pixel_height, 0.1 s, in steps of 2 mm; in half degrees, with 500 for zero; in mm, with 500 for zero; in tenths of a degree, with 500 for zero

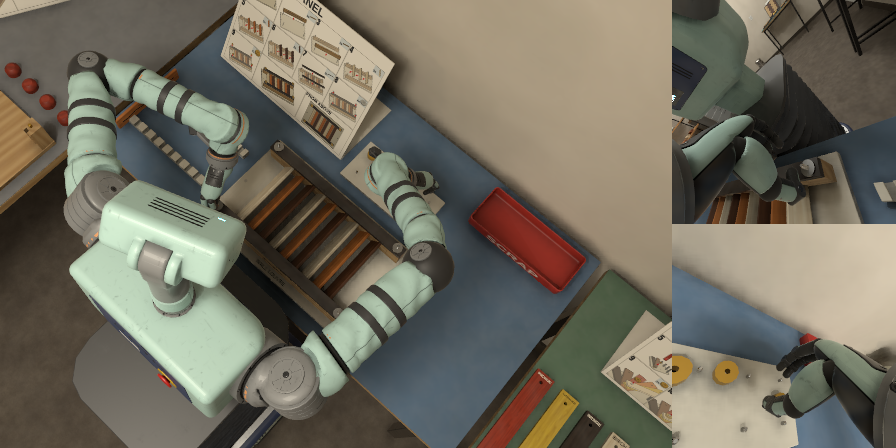R 260 1429 566, 0 100 0, 97 0 22, 36, tips 13 15 104, 20 64 105, 5 64 105. L -197 1364 513, 0 100 0, 27 0 96, 20, tips 14 -17 91, 14 -62 92, 5 -36 62. Base. Camera 2305, 5 95 32, 100 -5 0

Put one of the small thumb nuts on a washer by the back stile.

R416194438500514500501t500500500i500500500m500500500 L214198470500500500501t500500500i500500500m500500500 B500500500
